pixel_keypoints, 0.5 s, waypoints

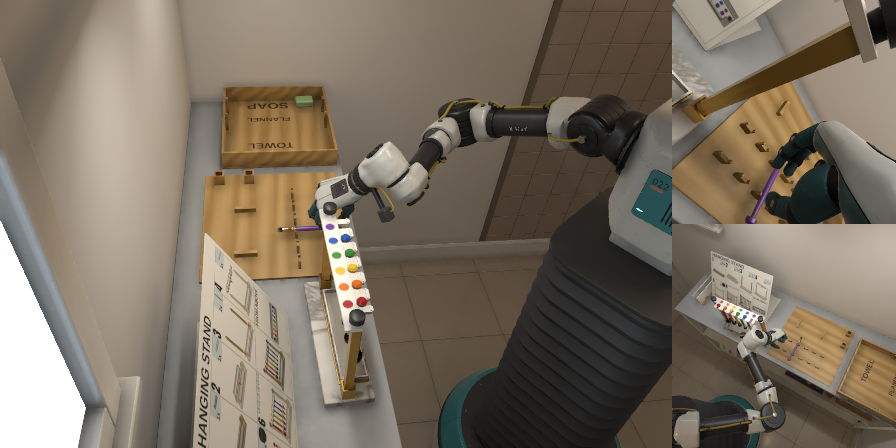R -9 -10 1331, -5 42 91, -98 15 -13, 25, tips 15 27 124, 24 67 125, 6 67 125, -10 40 66, -21 39 60. Base. Camera 1016, 6 -73 -68

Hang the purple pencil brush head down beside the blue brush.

R479457517486477522474498516t500501500m500499500r500500500l500500500 B500500500
